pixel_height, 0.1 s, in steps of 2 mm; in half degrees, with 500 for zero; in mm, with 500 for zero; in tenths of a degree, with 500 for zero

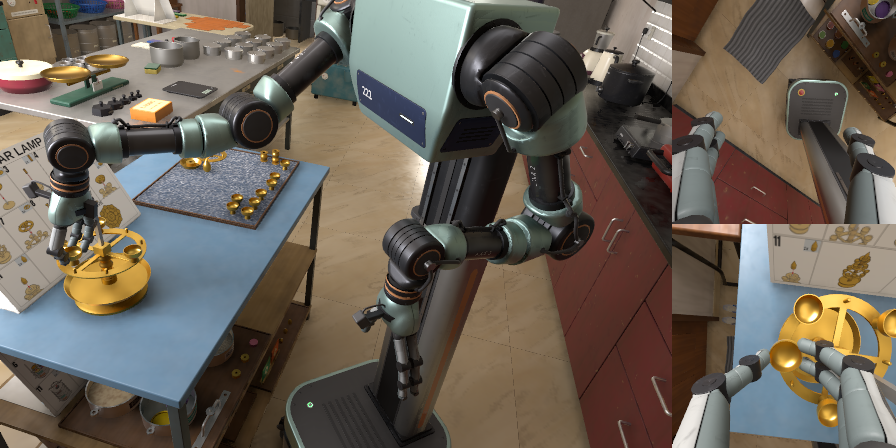R -458 576 696, -21 98 2, 8 0 100, 27, tips 0 -22 145, 12 22 147, -12 23 147. L 153 615 528, 0 100 0, -43 0 90, 126, tips 0 75 145, 12 -74 147, -12 -74 147. Base. Camera 1526, 6 55 83, 99 -10 0

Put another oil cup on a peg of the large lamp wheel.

R070252474499500500485t500508498i500493498m500493498 L385355456500500500500 B500500500
